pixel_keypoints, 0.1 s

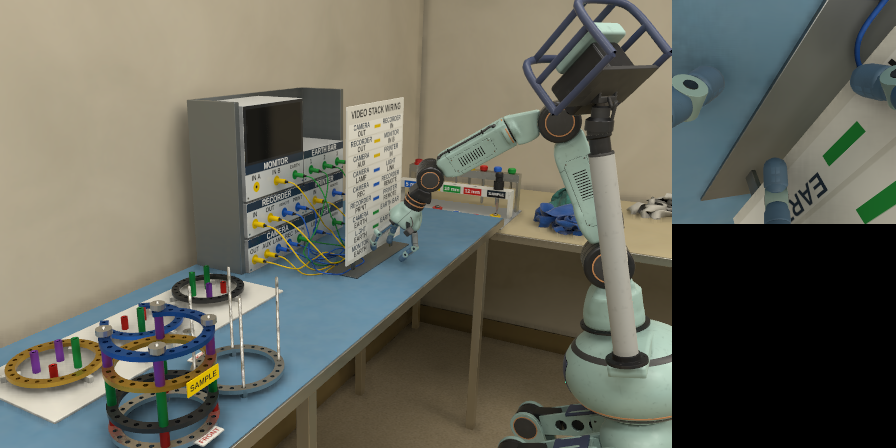R 151 67 1794, -40 79 47, -77 -57 29, 82, tips 0 -48 146, 45 26 145, -44 18 147. Base. Camera 606, 0 -96 -28

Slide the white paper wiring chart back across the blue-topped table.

R568484502565550501534516502t500501500i500500500m502506500 B500500500
